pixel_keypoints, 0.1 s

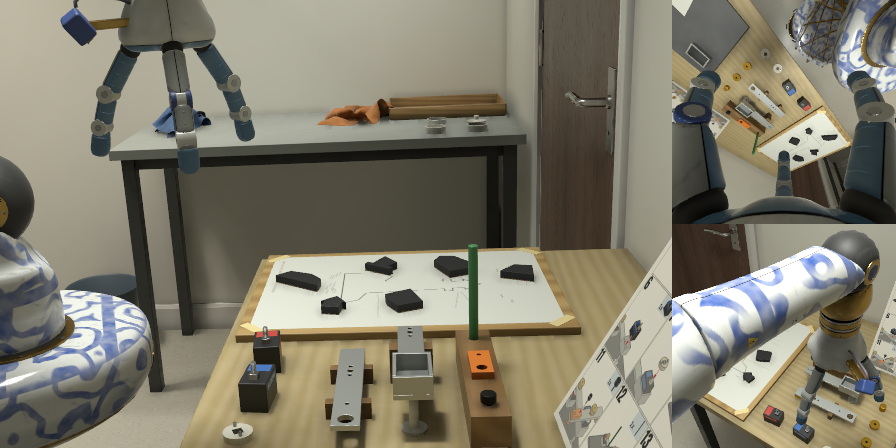R -150 -77 815, 5 96 28, -28 -26 93, 142, tips 0 -82 147, 71 41 147, -71 41 147. Base. Camera 454, -5 -96 -28

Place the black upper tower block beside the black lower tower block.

R329184499 B521553442
